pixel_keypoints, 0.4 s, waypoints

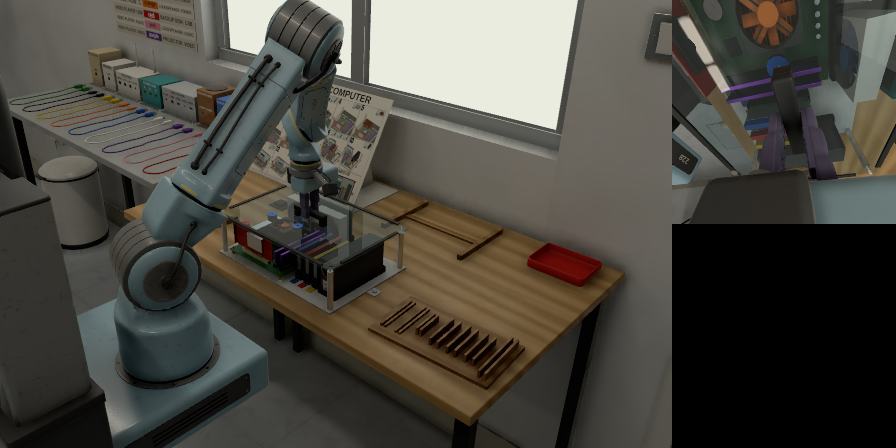R -61 -27 1384, 1 88 47, 69 -34 64, 15. Base. Camera 742, 0 -89 -46

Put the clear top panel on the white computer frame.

R470406502468486505474481498 B500499500
